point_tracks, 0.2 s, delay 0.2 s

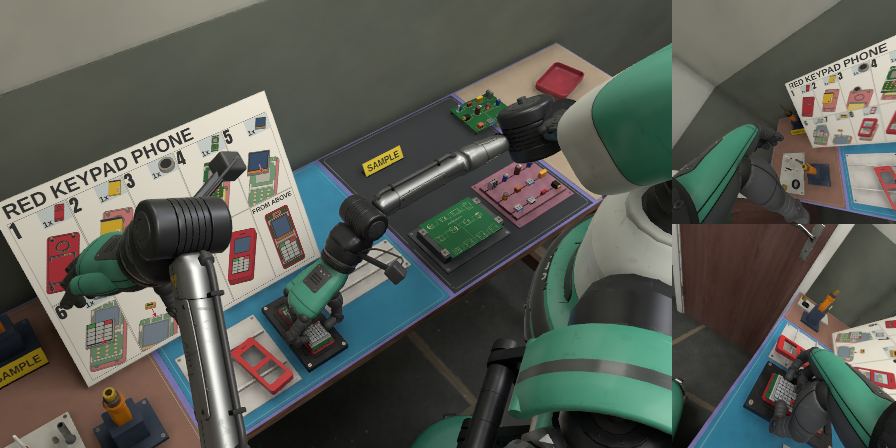R -33 185 1076, -1 74 67, -79 40 -46, 18, tips 17 24 107, 17 69 108, 6 45 64, -10 42 57, -22 41 52. L -219 85 723, -2 65 76, 91 32 -25, 96, tips 15 12 123, 21 -106 124, 4 -106 125, -13 -107 122, -28 -104 102. Base. Camera 956, 2 -65 -76
0: (314.0, 285.7, 0.996)
1: (324.1, 329.4, 1.085)
2: (305.5, 340.5, 1.068)
3: (0.017, 0.024, 0.107)
4: (0.017, 0.069, 0.108)
5: (0.006, 0.045, 0.064)
6: (-0.010, 0.042, 0.057)
7: (-0.022, 0.041, 0.052)
10: (111.1, 230.7, 0.631)
11: (182.3, 318.4, 0.708)
12: (94.8, 281.8, 0.737)
13: (0.015, 0.012, 0.123)
14: (0.021, -0.106, 0.124)
15: (0.004, -0.106, 0.125)
16: (-0.013, -0.107, 0.122)
17: (-0.028, -0.104, 0.102)
base: (0.000, 0.000, 0.000)

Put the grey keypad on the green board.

0: (310.2, 288.9, 0.994)
1: (319.9, 331.4, 1.083)
2: (308.7, 338.5, 1.074)
3: (0.017, 0.027, 0.106)
4: (0.018, 0.064, 0.106)
6: (-0.010, 0.041, 0.058)
7: (-0.021, 0.041, 0.052)
10: (111.1, 230.4, 0.632)
11: (182.2, 318.1, 0.708)
12: (94.8, 281.6, 0.738)
